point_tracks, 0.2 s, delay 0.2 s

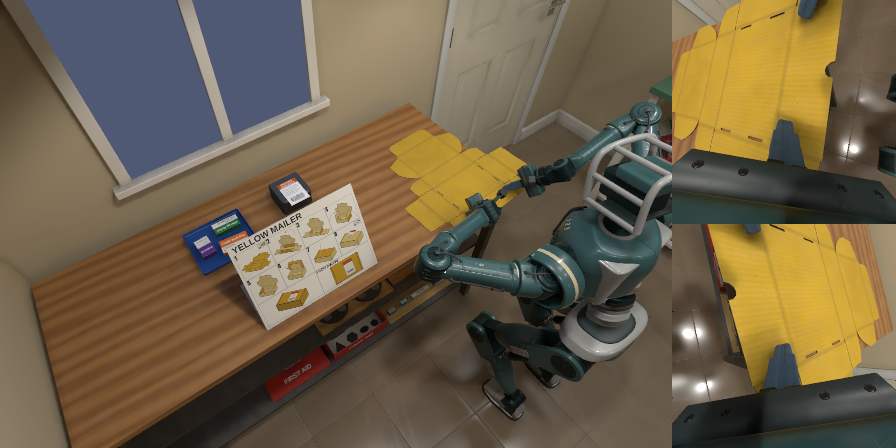R 636 -134 1609, -61 23 76, -44 -89 -10, 0. L 493 -51 1551, 10 -6 99, 48 88 0, 0. Base. Camera 2095, -5 -61 -79
0: (536.9, 177.1, 1.519)
1: (506.9, 189.4, 1.610)
2: (504.7, 184.6, 1.608)
10: (480.5, 209.5, 1.431)
11: (473.8, 211.1, 1.551)
12: (471.1, 206.2, 1.550)
base: (0.000, 0.000, 0.000)

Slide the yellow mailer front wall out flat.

0: (537.4, 178.5, 1.511)
1: (509.0, 193.0, 1.605)
2: (506.4, 188.3, 1.605)
10: (481.0, 210.9, 1.428)
11: (475.3, 213.6, 1.546)
12: (472.6, 208.7, 1.547)
